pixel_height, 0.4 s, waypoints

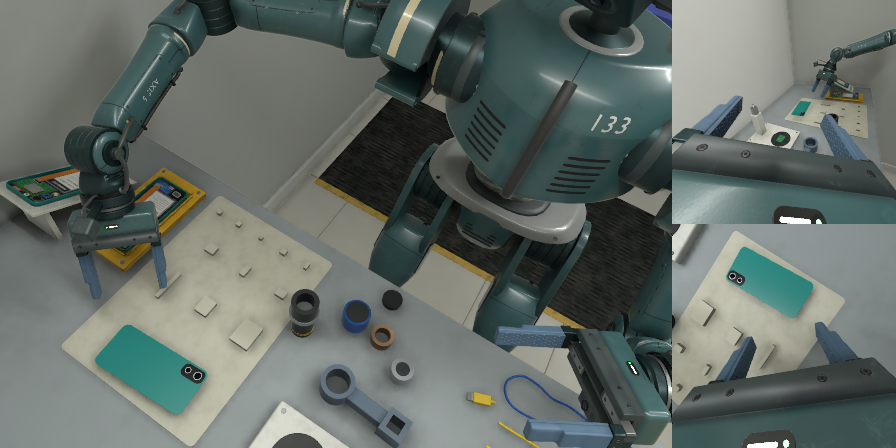R -238 703 372, 12 87 -48, -97 0 -24, 83. L 245 497 176, -100 7 4, 7 36 93, 110. Base. Camera 773, 9 81 58, 99 -11 0

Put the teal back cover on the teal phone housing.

R137318061488452494500 L521377277 B500500500
